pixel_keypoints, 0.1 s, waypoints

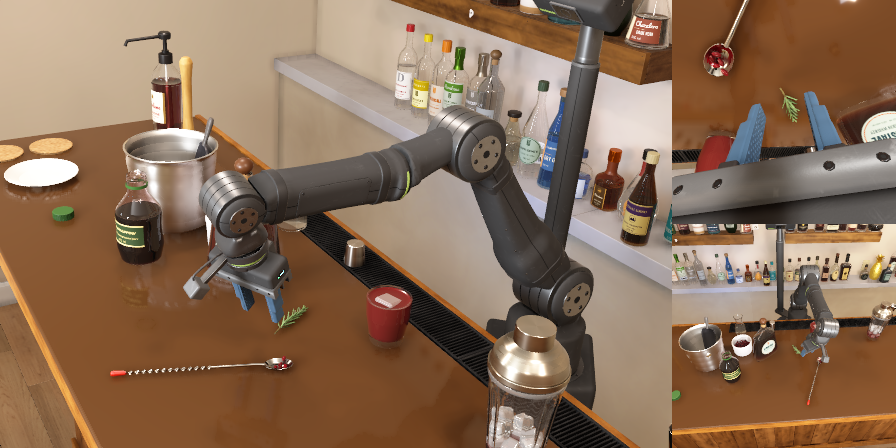R -113 127 1259, 12 69 72, -86 -30 43, 44. Camera 747, 4 -90 -44

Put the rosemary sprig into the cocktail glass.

R415544502450627504415609503
